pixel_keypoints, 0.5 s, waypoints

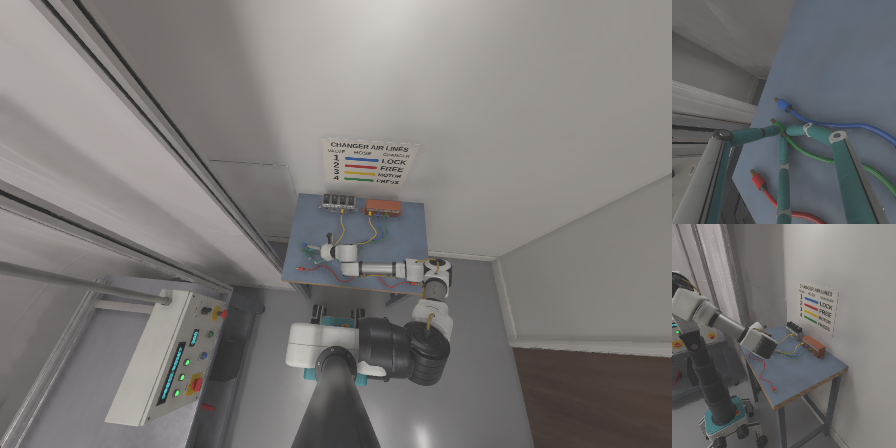R -150 148 1195, -70 7 71, 63 54 57, 11, tips 0 -13 199, 10 5 200, -9 5 200. Base. Camera 1150, 0 -45 -89

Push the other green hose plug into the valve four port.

R486540500470539504472541496t500500500i490496497m506498498 B500500500
